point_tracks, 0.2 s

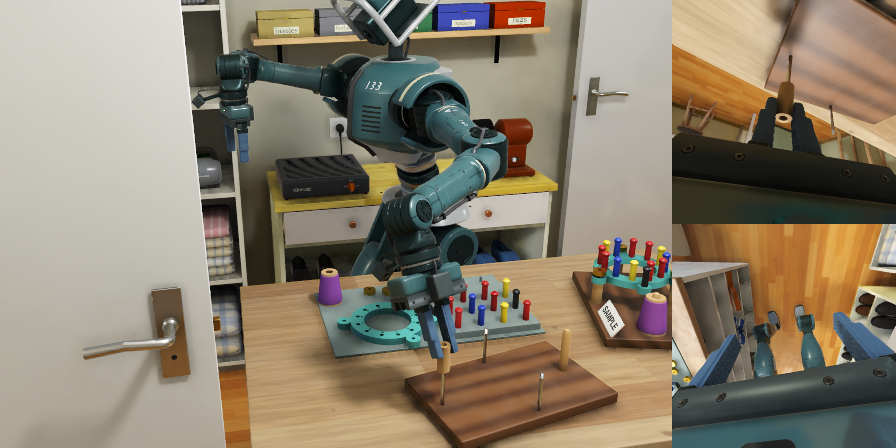R -247 -181 1700, 3 93 36, -40 -32 86, 110. L 163 188 1032, 26 97 -3, 85 -21 49, 18. Base. Camera 673, -3 -93 -36
0: (232.7, 103.0, 1.657)
1: (243.8, 156.8, 1.644)
2: (229.7, 145.0, 1.756)
10: (421.6, 270.4, 1.035)
11: (451.9, 342.9, 1.041)
12: (432.5, 350.5, 1.022)
base: (0.000, 0.000, 0.000)

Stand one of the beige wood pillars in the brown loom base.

0: (232.7, 103.0, 1.657)
1: (243.8, 156.7, 1.644)
2: (229.7, 145.0, 1.756)
10: (421.4, 282.4, 1.043)
11: (447.1, 356.1, 1.044)
12: (436.9, 360.2, 1.034)
